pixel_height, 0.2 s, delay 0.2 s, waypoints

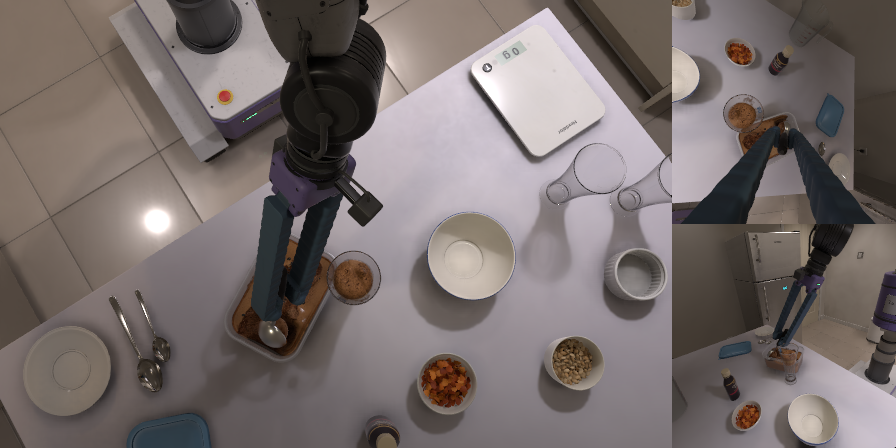R -85 820 40, -20 89 -42, -75 -41 -52, 20. Camera 985, 0 98 18, 100 0 0

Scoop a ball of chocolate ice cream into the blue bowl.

R284283153486493508480
